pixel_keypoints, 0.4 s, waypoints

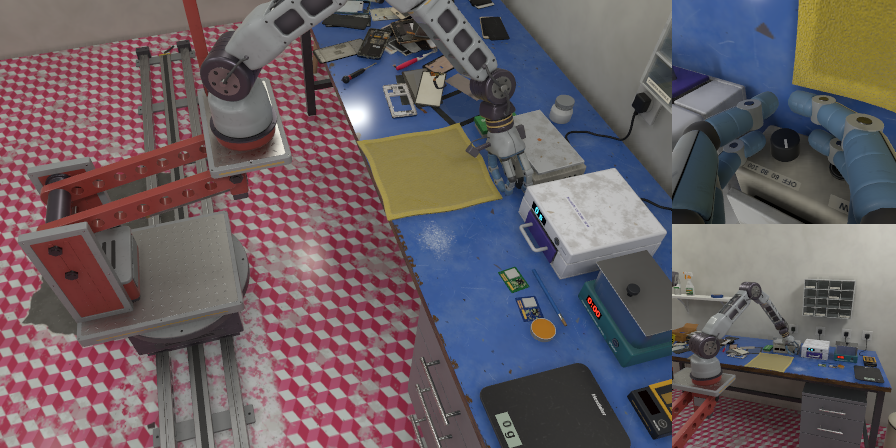R 418 -93 1363, 31 84 45, -27 -38 89, 7, tips 18 -12 147, 18 12 147, -18 29 147, -18 -25 146. Base. Camera 1784, -3 -64 -77

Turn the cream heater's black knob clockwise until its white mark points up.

R660371516677443499672441500t500500500i500500500m500500501r500500500
